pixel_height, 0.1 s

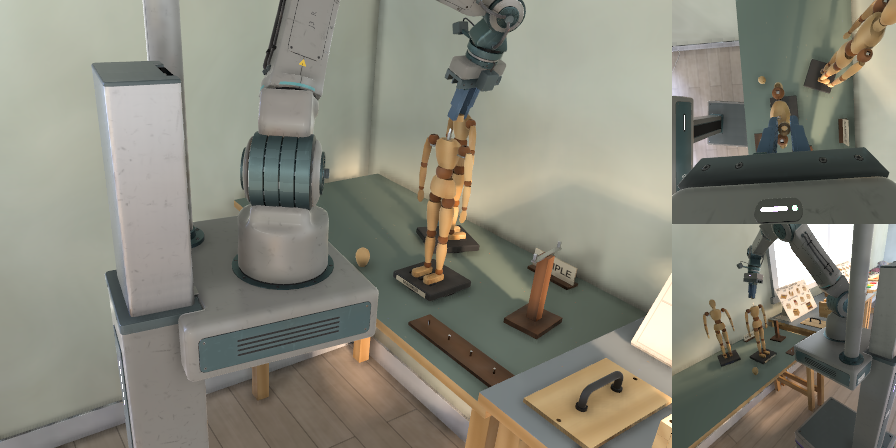R 266 297 1233, -19 94 28, 83 0 56, 17. Base. Camera 703, 2 41 91, 100 -4 0

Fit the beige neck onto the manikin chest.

R450114400500500501495 B500500500
